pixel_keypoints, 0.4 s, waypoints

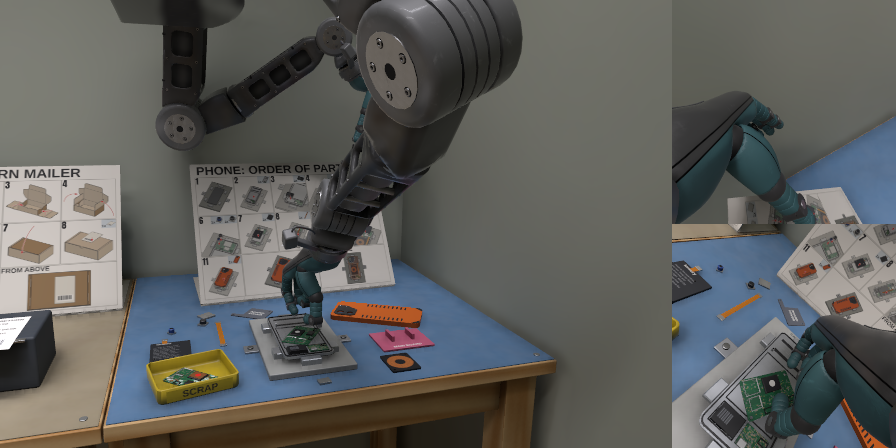R -55 158 853, 1 99 15, -50 -12 86, 21, tips 17 22 107, 17 72 107, 7 44 74, -10 40 66. L 98 -180 1092, -1 98 20, -95 5 -30, 96, tips 15 12 123, 21 -106 124, 4 -106 125, -13 -107 122. Base. Camera 368, 1 -98 -20

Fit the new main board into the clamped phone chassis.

R465541496477652507455644496t500500500i500500500m500500500r500500500 L548280500
